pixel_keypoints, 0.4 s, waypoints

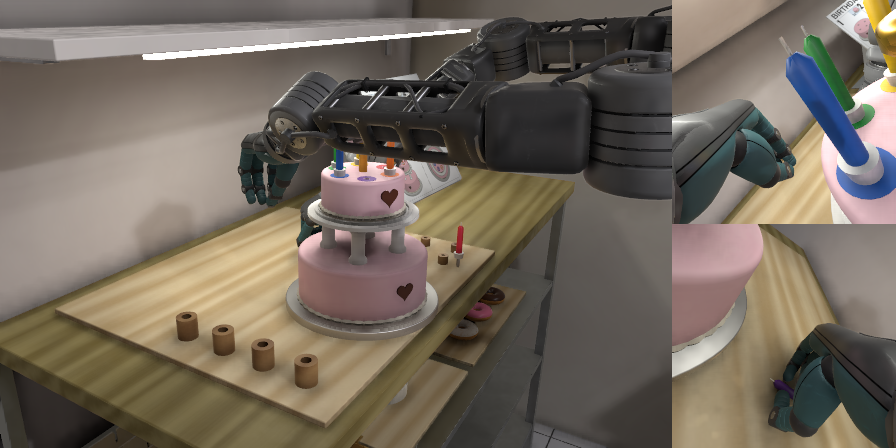R -21 55 1079, -2 88 47, -95 13 -28, 6, tips 18 30 107, 18 59 108, 6 44 74, -10 40 66. L -96 -40 872, -16 78 61, 45 61 -66, 0, tips 14 -42 124, 21 -51 125, 4 -51 125, -13 -51 122. Base. Camera 1288, 0 -94 -34

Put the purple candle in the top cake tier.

R489457501493544501483546502t500505500i501493501m499500500r500500500 L444352500438465500433453500t500498499i500503499m500501500r500500500 B500500500
